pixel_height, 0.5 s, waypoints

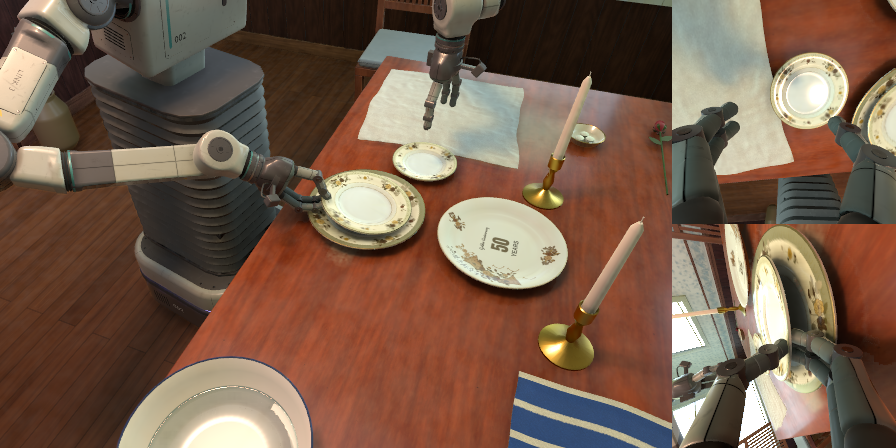R -23 660 763, 86 50 6, -50 87 -4, 0, tips 0 -2 143, 12 13 145, -12 12 145. L 234 588 977, 1 100 0, -53 0 -85, 100, tips 0 59 146, 12 -58 147, -12 -59 147. Camera 714, 0 70 72, 100 0 0

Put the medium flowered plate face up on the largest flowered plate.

R325199042497501541500t500520486i500484493m500484492 L438109127500500501499t500500500i500500500m500500500
